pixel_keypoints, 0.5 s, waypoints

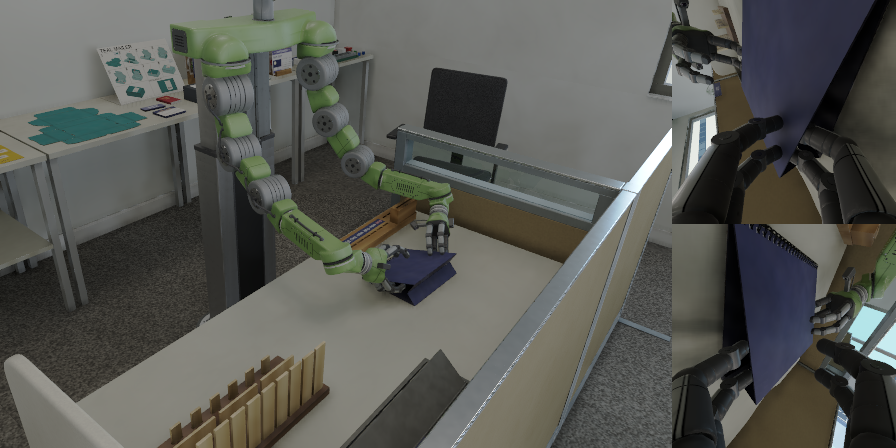R 176 130 1554, 68 17 71, 14 -98 10, 70, tips 18 -43 147, 18 43 147, -18 43 147, -18 -43 146. L 310 91 1695, -16 75 -64, 33 65 68, 0, tips 18 7 146, 18 -8 146, -18 -8 146, -18 6 147. Base. Camera 939, 4 -87 -48

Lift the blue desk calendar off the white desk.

R534559500559589500563546500t500501500i500500500m500500500r500502500 L600499500600545500598539500t500474484i500537474m500537475r500462472 B500500500
